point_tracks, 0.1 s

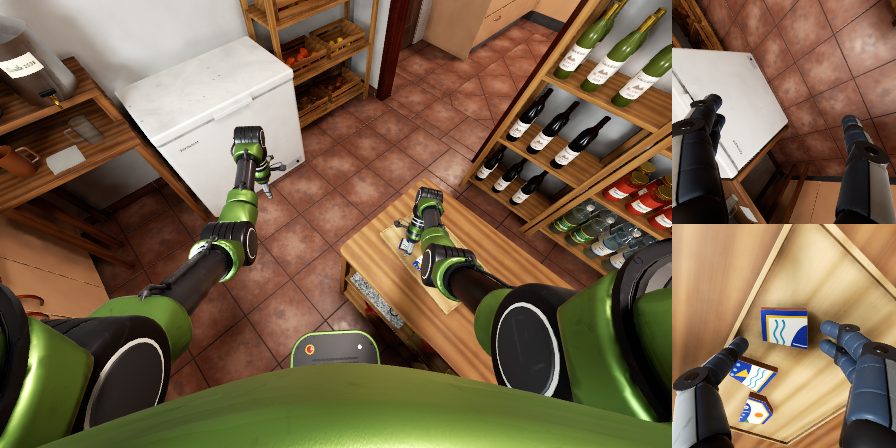R 296 78 1037, 0 47 88, 30 -84 45, 80, tips 0 -49 145, 12 48 147, -12 48 146. L -254 -180 971, -2 -1 100, 4 100 1, 126, tips 0 75 145, 12 -74 147, -12 -74 147. Base. Camera 997, 0 -47 -88
0: (415.8, 229.0, 0.931)
1: (405.4, 253.1, 1.014)
2: (409.7, 231.7, 1.059)
3: (0.000, -0.049, 0.145)
4: (0.012, 0.048, 0.147)
5: (-0.012, 0.048, 0.146)
10: (259.8, 169.4, 0.851)
11: (269.2, 194.9, 0.972)
12: (267.5, 156.5, 0.970)
13: (0.000, 0.075, 0.145)
14: (0.012, -0.074, 0.147)
15: (-0.012, -0.074, 0.147)
base: (0.000, 0.000, 0.000)

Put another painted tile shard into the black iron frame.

0: (414.1, 230.2, 0.945)
1: (404.2, 252.9, 1.031)
2: (408.1, 233.7, 1.071)
3: (0.000, -0.045, 0.145)
4: (0.012, 0.043, 0.147)
5: (-0.012, 0.043, 0.146)
10: (259.8, 169.3, 0.851)
11: (269.2, 194.9, 0.971)
12: (267.5, 156.5, 0.970)
